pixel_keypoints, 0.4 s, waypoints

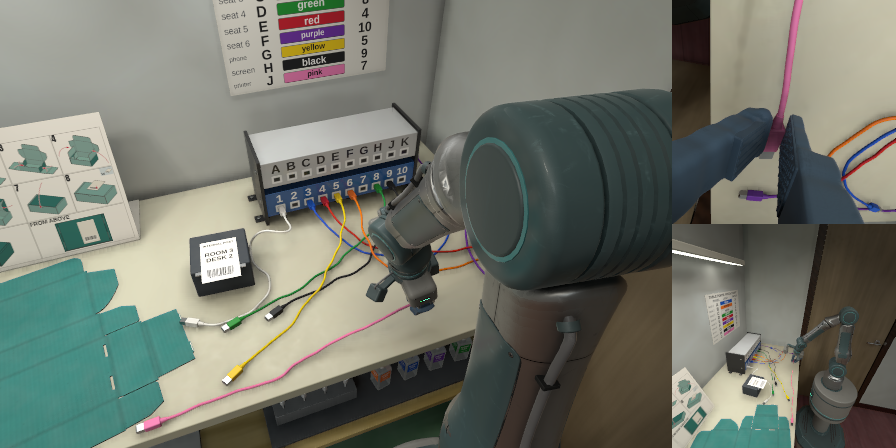R 152 140 832, 23 53 82, -30 -76 57, 12. Base. Camera 724, -2 -75 -67

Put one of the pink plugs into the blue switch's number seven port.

R572510500575559511569548501 B500500500
